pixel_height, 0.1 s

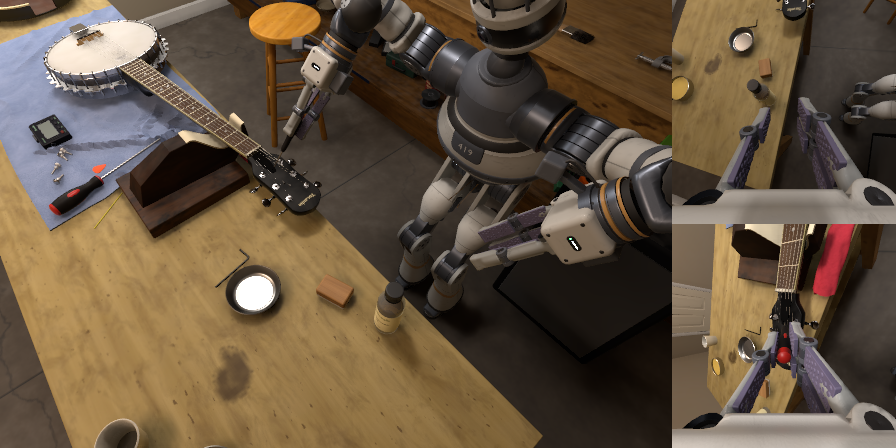R -79 506 594, -52 79 -33, 43 58 69, 13. L 207 447 279, -51 83 23, 61 17 77, 35. Camera 670, 0 81 58, 100 0 0

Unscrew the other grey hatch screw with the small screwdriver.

R294127163500500500487 L491249222
